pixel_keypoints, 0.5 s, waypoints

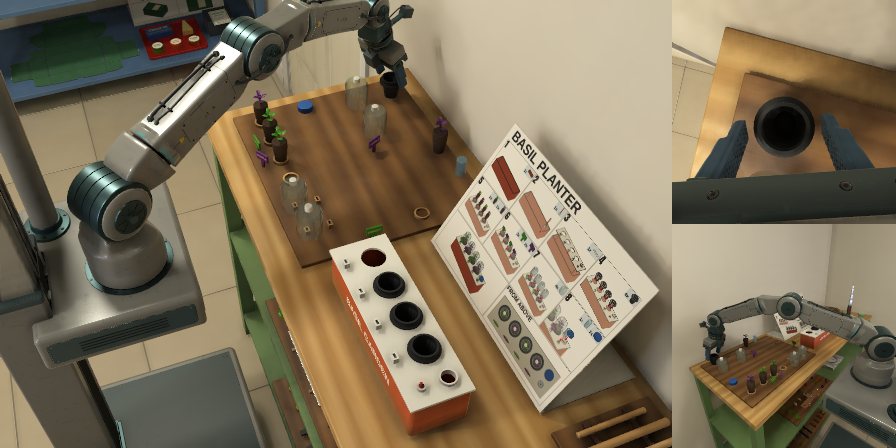R 132 -356 1854, 27 48 84, 65 55 -52, 67. Base. Camera 1174, -1 -69 -73

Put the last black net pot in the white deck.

R543223497545266493562283500 B500500500
